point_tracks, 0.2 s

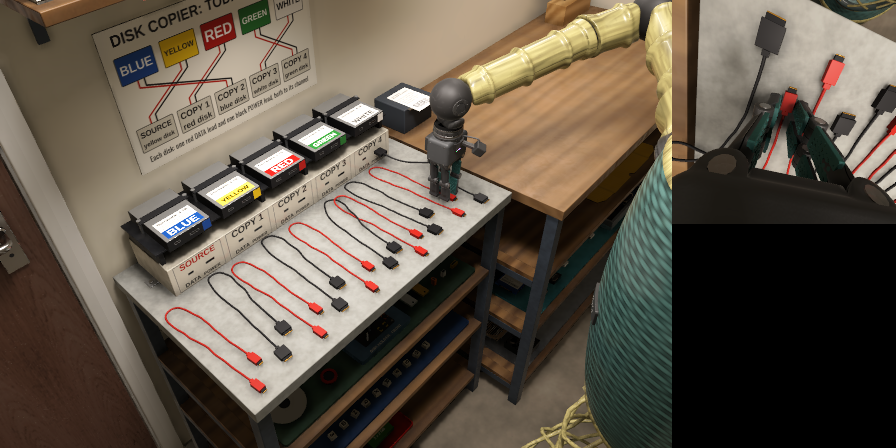R 252 -84 1355, 6 76 65, -67 52 -54, 20. Camera 861, -7 -75 -65
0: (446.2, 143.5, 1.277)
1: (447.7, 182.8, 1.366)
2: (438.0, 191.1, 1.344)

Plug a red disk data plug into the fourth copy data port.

0: (446.3, 143.4, 1.277)
1: (445.4, 184.8, 1.360)
2: (440.5, 189.0, 1.349)
